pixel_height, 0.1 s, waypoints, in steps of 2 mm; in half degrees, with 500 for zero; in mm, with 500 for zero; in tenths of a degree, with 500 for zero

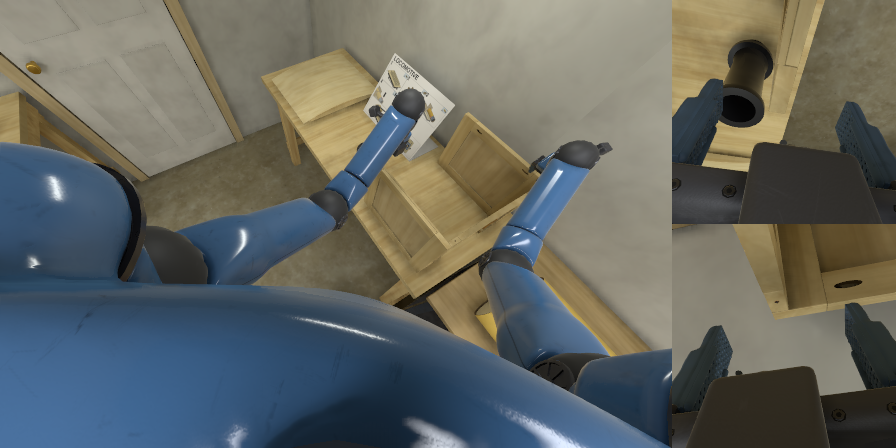R 662 614 437, 49 82 30, -52 0 86, 94. L 154 616 528, -9 99 15, -86 0 -51, 94. Base. Camera 1749, 0 91 42, 100 0 0

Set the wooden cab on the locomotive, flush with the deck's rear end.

R543184558500500501476 L381161557500500500476 B500500500
